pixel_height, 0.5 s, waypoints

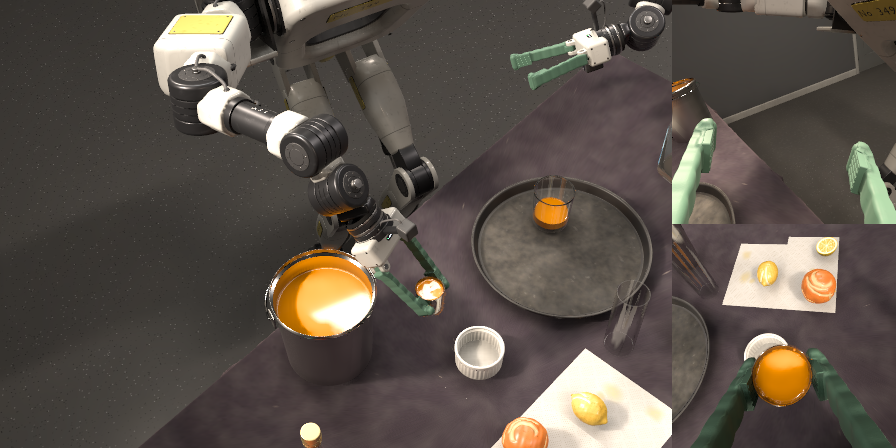R 66 1368 937, 57 76 -31, -49 1 -87, 42. L 290 1381 1484, -96 19 -22, -12 43 89, 124. Camera 1585, -5 78 63, 100 7 0

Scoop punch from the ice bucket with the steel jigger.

R471326128500470500493 L525069204500500500500
